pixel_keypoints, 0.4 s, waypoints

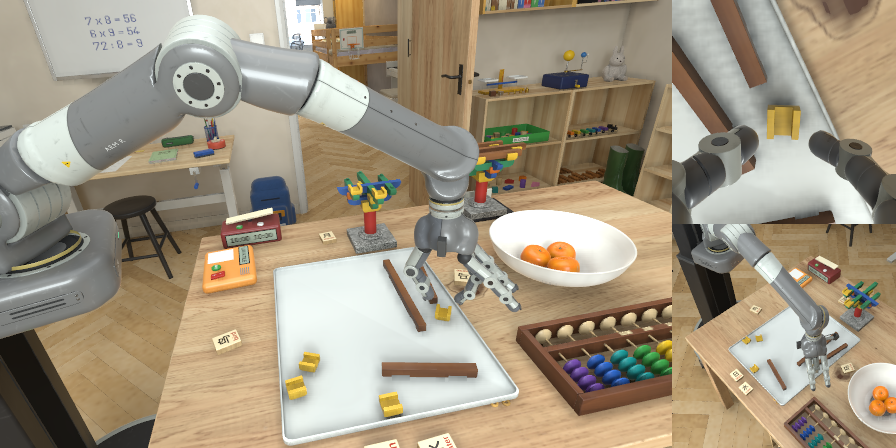R 214 135 776, 10 89 44, 93 6 -35, 38, tips 0 -32 176, 30 122 159, 0 30 178, -30 124 157. Base. Camera 552, -7 -89 -45

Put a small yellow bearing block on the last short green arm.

R606550515590623514621630511t500501500i500504496m500500500r500499501 B500500500
